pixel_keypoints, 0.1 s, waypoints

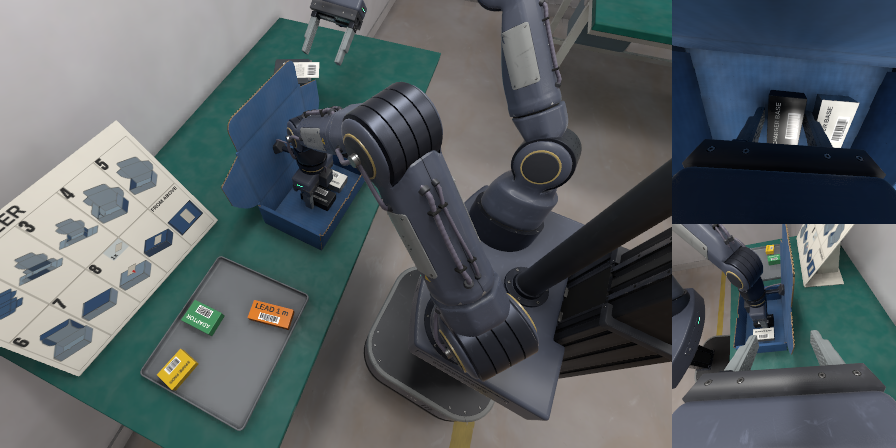R -30 -387 732, -37 90 22, -87 -42 25, 75. L -52 -76 844, 1 50 87, 48 -76 43, 54. Base. Camera 711, -1 -50 -87

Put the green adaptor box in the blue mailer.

R506161500504253500468235501 L476409497486439497472470497 B501501499
